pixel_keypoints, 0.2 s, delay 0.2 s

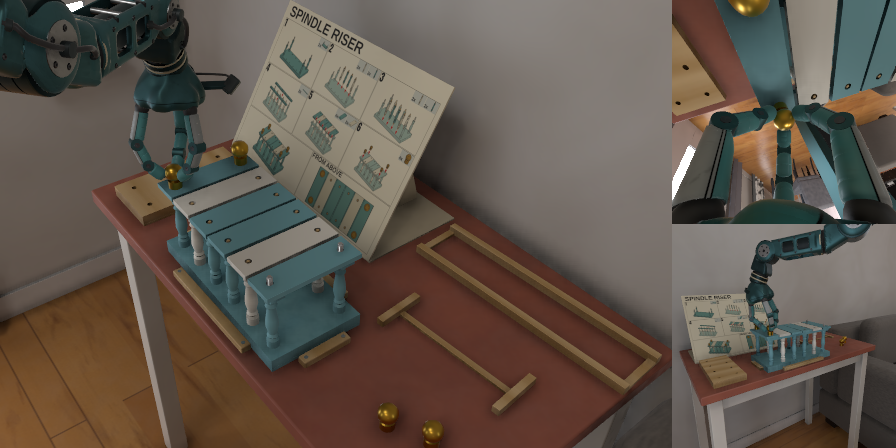R -239 -81 1063, -4 93 37, -9 37 -93, 22, tips 0 -19 152, 17 10 152, -17 10 152. Base. Camera 763, 1 -78 -62

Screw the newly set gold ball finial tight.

R331294500340409502334423498t500499500i501500500m499501500 B500500500
